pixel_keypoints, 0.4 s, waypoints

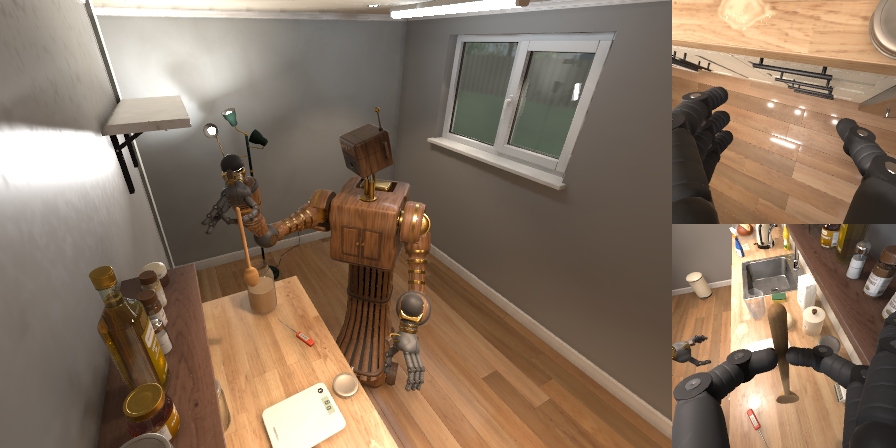R -283 -3 953, 25 82 -52, -96 15 -24, 6, tips 0 -14 129, 23 92 138, 0 10 131, -23 90 138. L 207 495 1051, -19 98 -8, -55 -4 83, 100, tips 0 60 145, 23 -58 147, 0 -58 147, -23 -58 147. Camera 1034, -1 -87 -50

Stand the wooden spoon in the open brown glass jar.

R392441562405477567400479566t500504498i500501499m500494497r500495503 L569670500551715496575737504t500501500i500499500m500501500r500500500
